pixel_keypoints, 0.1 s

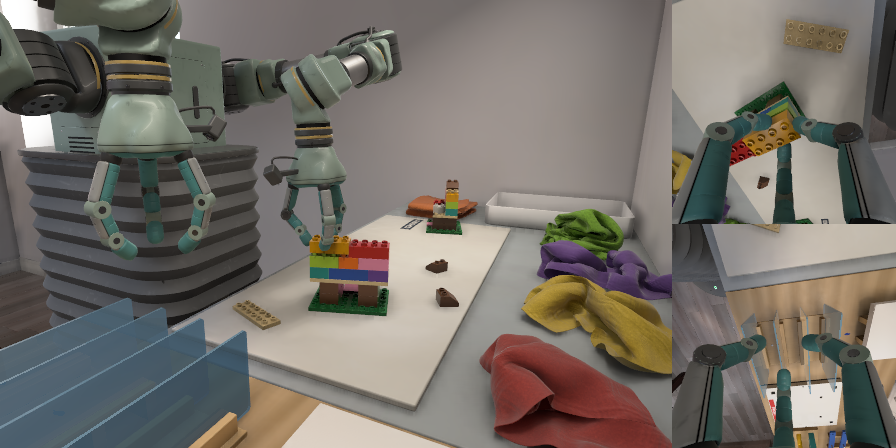R -193 16 464, 0 97 24, 42 22 -88, 47, tips 0 -32 147, 28 16 147, -27 16 146. L -26 24 706, 5 97 23, -98 0 20, 29, tips 0 19 145, 21 -12 146, -21 -11 146. Base. Camera 317, 0 -97 -24

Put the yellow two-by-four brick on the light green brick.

R309351500320509504323534495t500500500i500500500m500500500 L479414502473523500493523504t500491496i478508489m521508490 B500500500
